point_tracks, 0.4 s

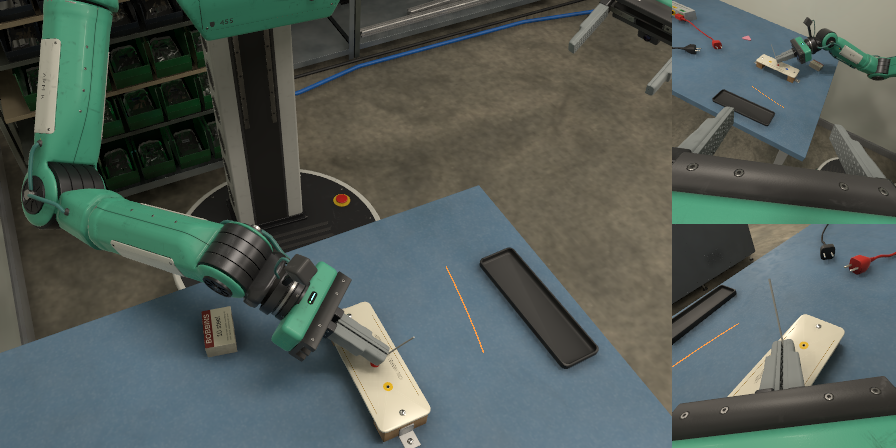R 50 159 830, 83 55 9, -39 69 -61, 1. L 376 -218 902, -67 74 -8, -69 -58 44, 110. Camera 1642, -1 -66 -75
0: (294.9, 298.4, 0.819)
1: (378.2, 344.3, 0.837)
2: (372.3, 357.8, 0.824)
10: (669.6, -1.5, 0.912)
11: (572.9, 39.7, 0.931)
12: (656.9, 85.1, 0.874)

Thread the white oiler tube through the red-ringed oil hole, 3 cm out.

0: (295.1, 298.2, 0.820)
1: (382.4, 334.9, 0.846)
2: (368.1, 367.2, 0.815)
10: (669.5, -1.4, 0.912)
11: (572.9, 39.8, 0.931)
12: (656.9, 85.1, 0.874)
